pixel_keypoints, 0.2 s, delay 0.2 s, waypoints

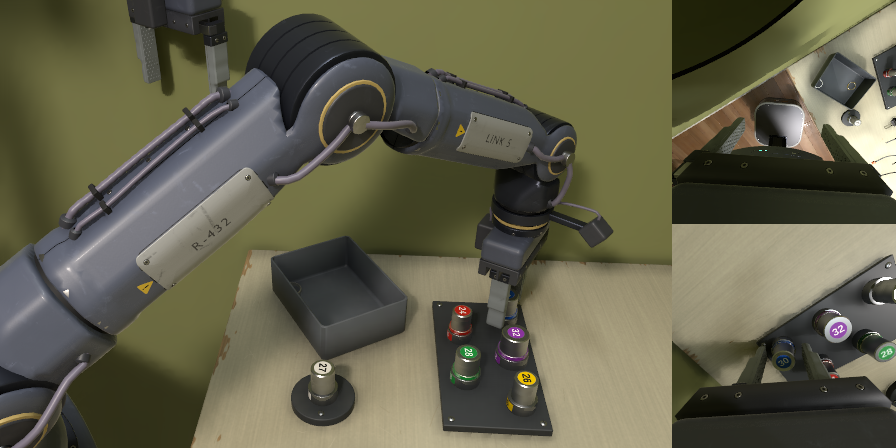R 213 100 857, 0 84 54, -54 46 -71, 50. L -181 -168 810, 0 84 54, 78 34 -52, 110. Camera 586, 0 -84 -54

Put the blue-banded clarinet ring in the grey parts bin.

R680498500670607484662626517 L335139500386308500313271500
